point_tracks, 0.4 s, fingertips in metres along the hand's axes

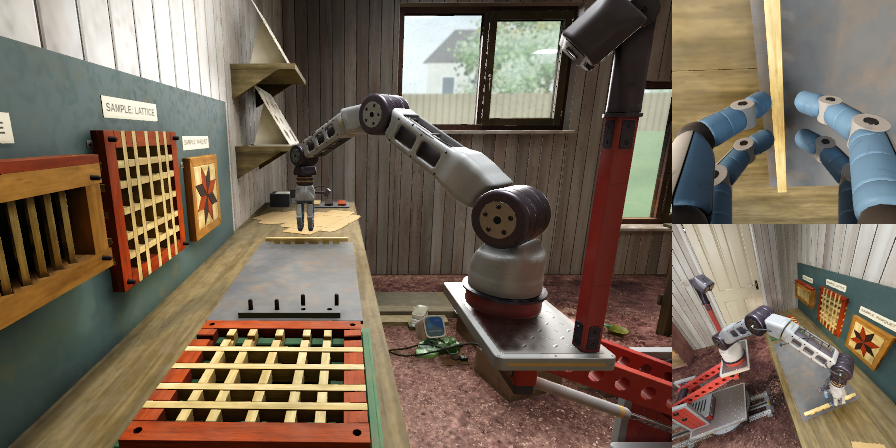R -108 8 1376, 0 98 22, -1 22 -98, 18, tips 19 -17 147, 18 17 146, -18 17 147, -18 -17 147. Camera 1245, 0 -97 -23
0: (304.2, 192.0, 1.349)
1: (305.4, 223.9, 1.394)
2: (304.5, 226.3, 1.357)
3 thumb: (0.019, -0.017, 0.147)
4 index: (0.018, 0.017, 0.146)
5 middle: (-0.018, 0.017, 0.147)
6 ring: (-0.018, -0.017, 0.147)

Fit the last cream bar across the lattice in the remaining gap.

0: (304.2, 196.7, 1.359)
1: (305.4, 228.2, 1.405)
2: (304.4, 230.8, 1.367)
3 thumb: (0.019, -0.017, 0.146)
